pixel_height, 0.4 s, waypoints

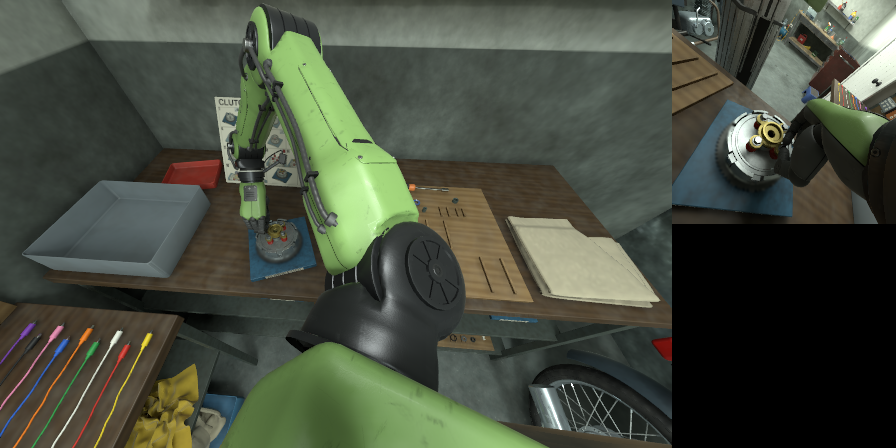R -202 517 393, 0 100 -1, 4 -1 -100, 0, tips 18 35 106, 19 57 108, 6 44 74, -10 40 66. Base. Head -66 52. Camera 611, 0 79 61, 100 0 0

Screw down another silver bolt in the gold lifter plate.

R266226093500500500500t500506497i501492496m500500495r500500496
